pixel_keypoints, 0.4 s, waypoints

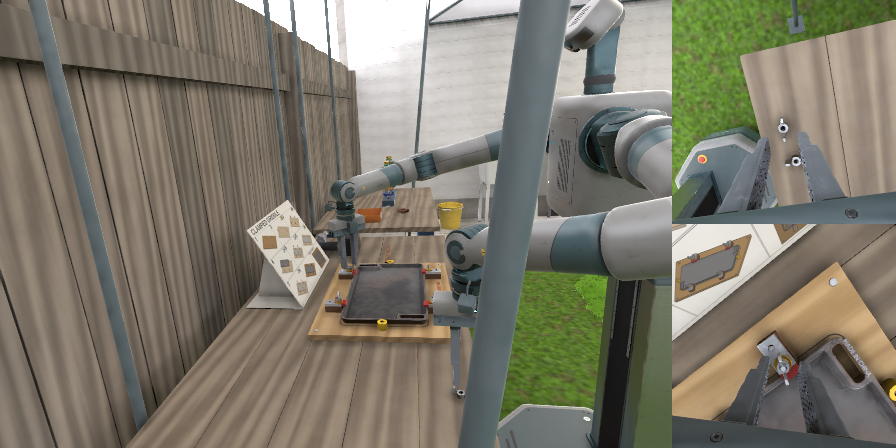R 47 139 1427, 8 96 27, 82 -22 52, 35. L 249 286 753, 8 96 28, -97 0 25, 35. Base. Camera 1372, -8 -96 -27

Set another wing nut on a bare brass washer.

R510502496506553496519547496 L633689527617768525647772526 B501500500
